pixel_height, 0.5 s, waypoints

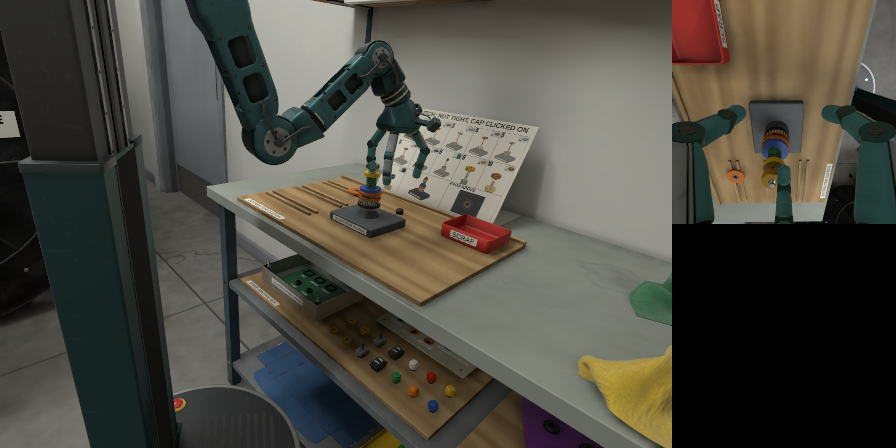R 143 229 875, -1 100 0, -98 -1 -20, 100, tips 0 -58 152, 50 29 153, -51 30 152. Base. Camera 398, 2 38 92, 100 -6 0

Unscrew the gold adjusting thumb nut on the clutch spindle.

R392167168500503499497t500500500i500500500m504498501 B501500500
